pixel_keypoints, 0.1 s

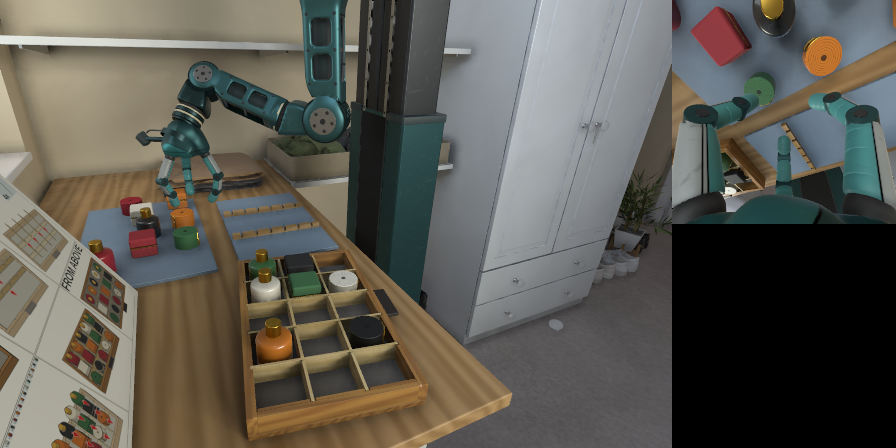R -317 -64 853, -3 91 41, 57 -33 76, 67, tips 0 -42 152, 36 21 153, -36 21 153. Base. Camera 1179, 3 -91 -42

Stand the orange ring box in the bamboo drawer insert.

R343368552333451559367439542t500500500i499500500m501500500 B500500500
